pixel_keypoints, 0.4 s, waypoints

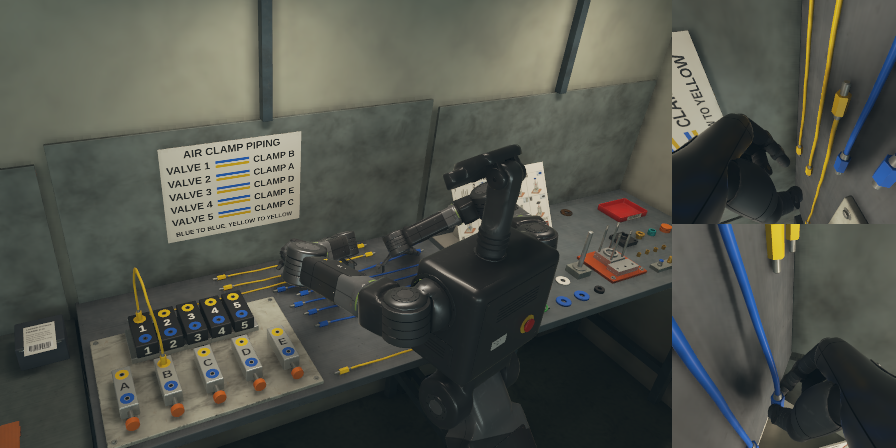R 268 91 1963, 70 36 62, -43 -48 76, 2, tips 15 34 124, 16 58 126, 7 45 62, -10 43 56, -22 42 51. L -162 140 1751, -78 63 -3, 42 49 -76, 13, tips 15 -27 124, 15 -66 125, 6 -43 74, -10 -40 66, -21 -39 60. Base. Camera 1110, 5 -85 -52

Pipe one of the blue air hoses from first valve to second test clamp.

R555520500578540502577537498t501516495i503483494m500500500r500499499l500500500 L478559520449599522446593518t501501500i500500500m500500500r500500500l500500500 B500500500
